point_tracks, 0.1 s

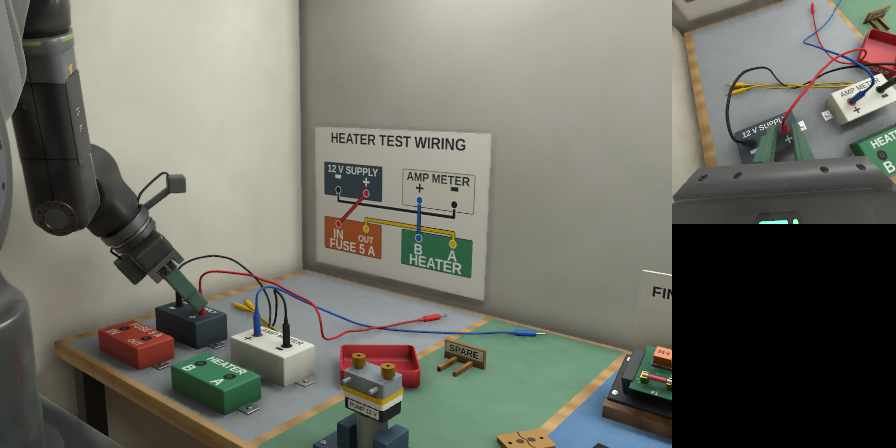R -202 105 894, 52 72 45, 50 17 -85, 22. Base. Camera 347, 0 -98 -20
0: (136.3, 237.1, 0.839)
1: (188.2, 293.3, 0.911)
2: (197.3, 301.3, 0.876)
base: (0.000, 0.000, 0.000)

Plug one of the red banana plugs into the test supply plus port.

0: (136.7, 236.9, 0.839)
1: (187.8, 292.6, 0.914)
2: (198.2, 301.8, 0.873)
